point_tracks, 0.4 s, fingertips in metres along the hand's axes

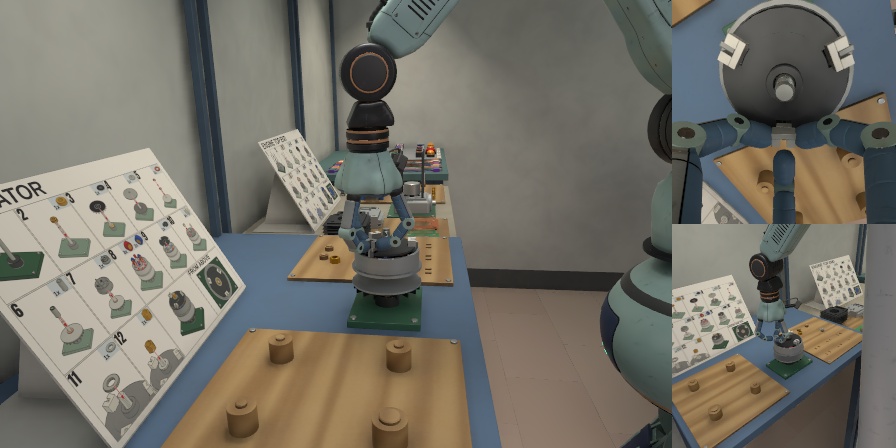R 50 38 710, 4 95 31, 40 27 -88, 16, tips 0 -18 132, 15 9 132, -12 7 131. Base. Camera 342, -4 -96 -27
0: (367.1, 169.1, 0.673)
1: (363.0, 244.6, 0.726)
2: (374.2, 252.2, 0.694)
3 thumb: (0.000, -0.018, 0.132)
4 index: (0.015, 0.009, 0.132)
5 middle: (-0.012, 0.007, 0.131)
base: (0.000, 0.000, 0.000)

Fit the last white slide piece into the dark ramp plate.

0: (367.5, 172.9, 0.674)
1: (362.9, 247.7, 0.728)
2: (375.1, 256.2, 0.694)
3 thumb: (0.000, -0.020, 0.132)
4 index: (0.017, 0.010, 0.132)
5 middle: (-0.014, 0.008, 0.131)
